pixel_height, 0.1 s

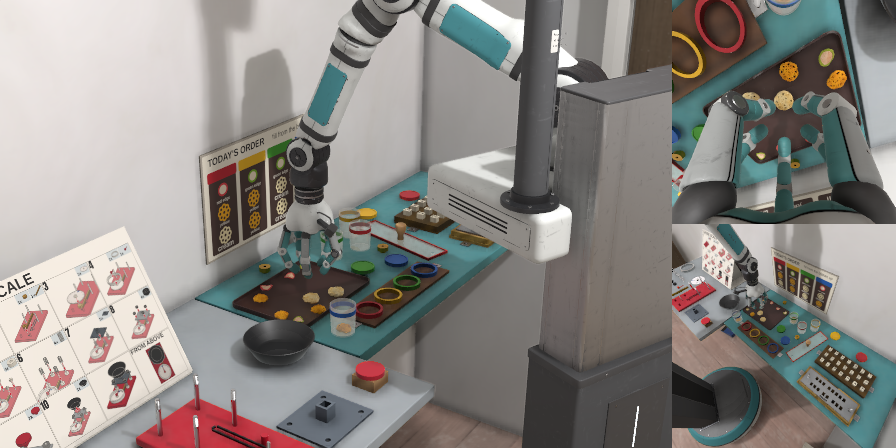R -59 883 1831, 0 100 0, -89 0 45, 45, tips 0 -30 146, 29 -10 147, 18 25 146, -17 25 146, -28 -9 146. Base. Camera 971, 0 40 92, 100 1 0

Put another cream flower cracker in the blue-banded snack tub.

R310269077500500500501i501500499m501500500r500500500l500500500
